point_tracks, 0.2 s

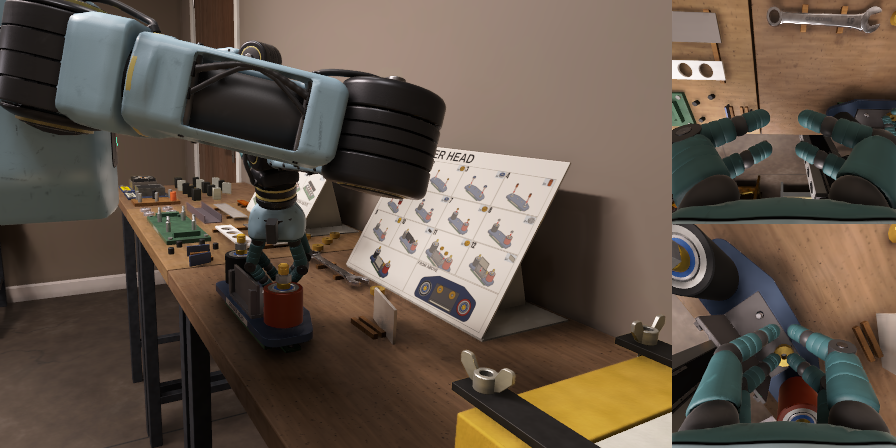R -88 87 821, -1 89 45, 100 4 -6, 7, tips 19 -11 131, 19 11 131, -19 11 131, -19 -12 131. L -153 -103 1062, -2 98 21, 48 19 -86, 24, tips 19 20 109, 19 -20 109, -19 -19 109, -19 20 109. Base. Camera 334, 3 -98 -21
0: (276.0, 209.0, 0.767)
1: (270.8, 277.6, 0.822)
2: (287.7, 278.5, 0.820)
3: (0.019, -0.011, 0.131)
4: (0.019, 0.011, 0.131)
5: (-0.019, 0.011, 0.131)
6: (-0.019, -0.012, 0.131)
10: (259.3, 111.9, 1.037)
11: (263.7, 173.4, 1.043)
12: (256.0, 171.0, 1.081)
13: (0.019, 0.020, 0.109)
14: (0.019, -0.020, 0.109)
15: (-0.019, -0.019, 0.109)
16: (-0.019, 0.020, 0.109)
base: (0.000, 0.000, 0.000)

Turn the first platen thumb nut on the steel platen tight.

0: (273.6, 211.7, 0.775)
1: (280.2, 281.1, 0.827)
2: (291.5, 285.2, 0.809)
3: (0.019, -0.012, 0.131)
4: (0.019, 0.012, 0.131)
5: (-0.019, 0.012, 0.131)
6: (-0.019, -0.012, 0.132)
10: (259.5, 111.6, 1.037)
11: (263.9, 173.2, 1.043)
12: (256.2, 170.8, 1.081)
16: (-0.019, 0.019, 0.109)
